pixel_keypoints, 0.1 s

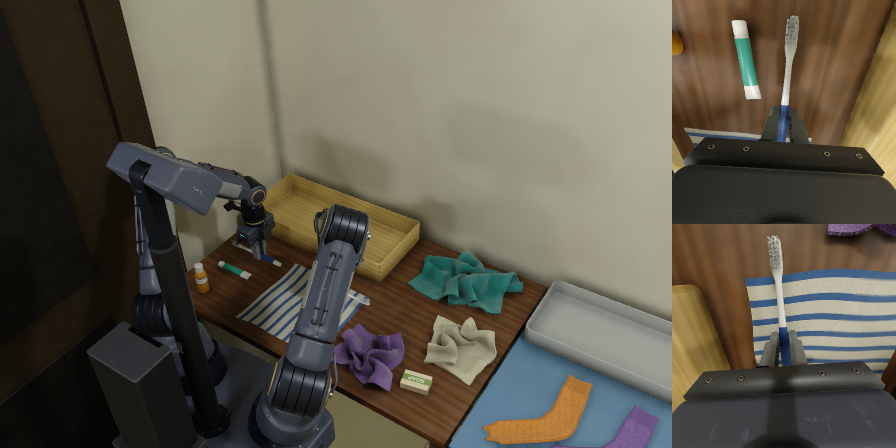R -4 173 1919, 5 78 62, -56 54 -63, 13. L -222 85 2027, 5 78 62, 59 -53 61, 13. Base. Camera 1376, -5 -78 -63

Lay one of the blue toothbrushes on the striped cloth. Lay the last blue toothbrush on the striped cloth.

R482543502487587501482596503 L418498495425542493420550496 B500500500
